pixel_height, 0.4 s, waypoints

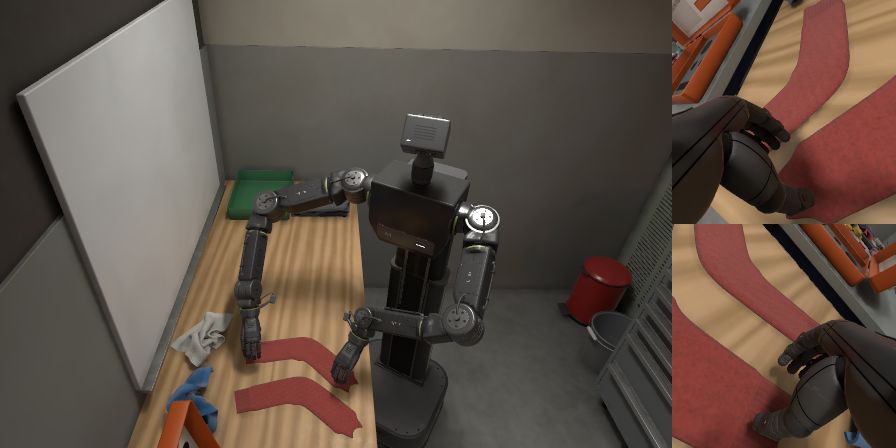R -232 1209 952, 1 100 0, 15 0 -99, 50, tips 13 8 104, 17 71 105, 4 70 105, -10 70 102, -23 73 92. L 48 1208 869, 0 100 1, 66 -1 75, 50, tips 13 -8 104, 17 -70 105, 3 -71 105, -11 -71 102, -23 -73 91. Base. Camera 1254, 1 59 81, 100 -2 0

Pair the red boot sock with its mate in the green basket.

R254348021500497501500t500500500i500500500m500500500r500500500 L340372021500499501500t500500500i500500500m500501500r500500500 B500500500
